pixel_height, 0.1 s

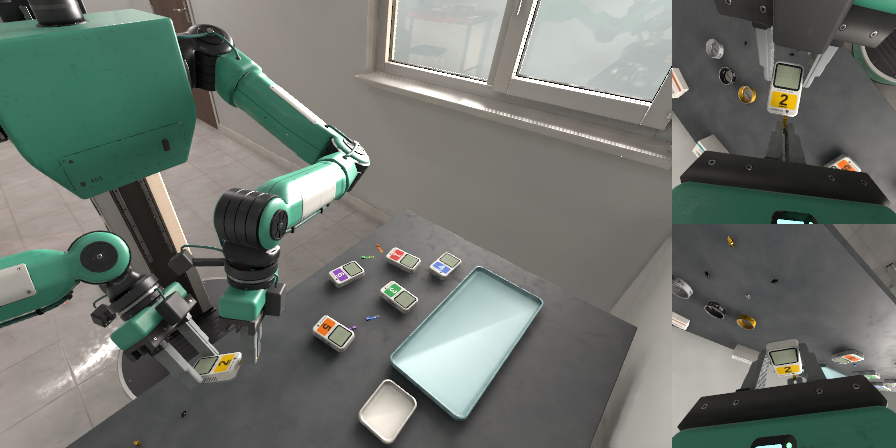R -212 485 267, 56 76 -33, 10 34 94, 44. L -134 462 275, -10 94 -33, 9 34 93, 5. Camera 589, -1 63 78, 100 2 0

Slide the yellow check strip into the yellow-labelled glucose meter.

R200364105500500500486 L248351126500500500495
